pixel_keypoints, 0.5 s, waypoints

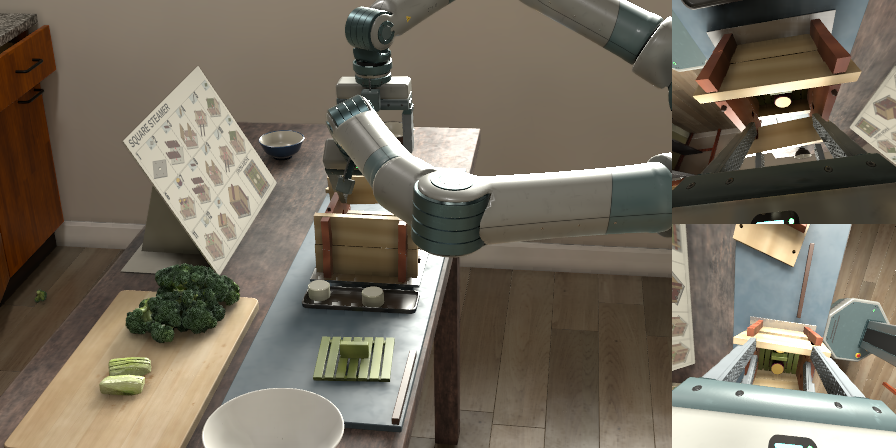R 77 -106 2057, 7 90 43, 98 3 -21, 100. L 70 -51 2028, 17 44 88, -98 -4 20, 103. Base. Camera 976, -5 -90 -44

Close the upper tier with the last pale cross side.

R538331503507421503574424503 L528409500502455500571459500 B500500500
